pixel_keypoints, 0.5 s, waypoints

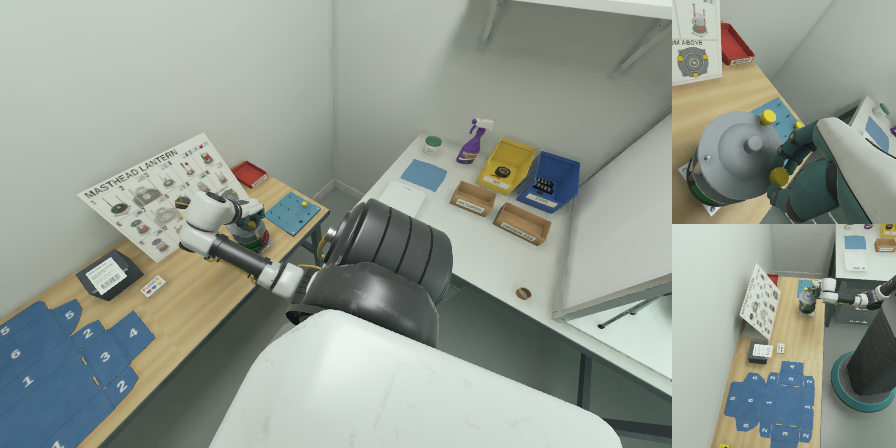R -271 -1 718, 0 59 81, 26 -78 57, 18, tips 15 29 124, 24 62 125, 5 62 125, -10 43 56, -22 42 51. Base. Head -69 54. Camera 1553, 0 -59 -81

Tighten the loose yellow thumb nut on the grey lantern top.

R403459502420503503412490501t499500500i500501500m500501500r500500500l501499500 B500500500 E500500
